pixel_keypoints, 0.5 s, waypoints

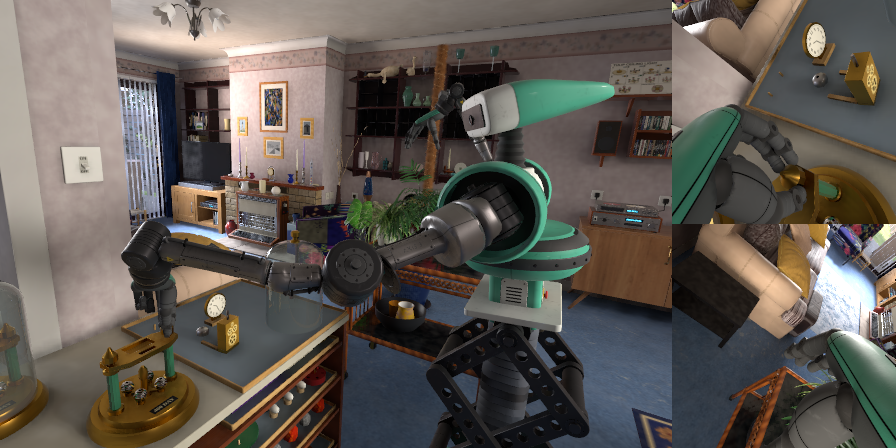R 324 -293 1386, -3 97 23, -85 -14 50, 96, tips 15 -12 123, 21 106 124, 4 106 125, -13 107 122, -28 104 102. L -336 201 732, -4 97 22, 39 22 -89, 20, tips 17 -29 124, 24 -63 125, 6 -64 125, -9 -40 60, -21 -39 54. Base. Camera 1332, 4 -97 -22

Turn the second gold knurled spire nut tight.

R587333499t500500500 L327564500340653516322647485t500499500i500500500m500499500r500500500l500500500 B500500500
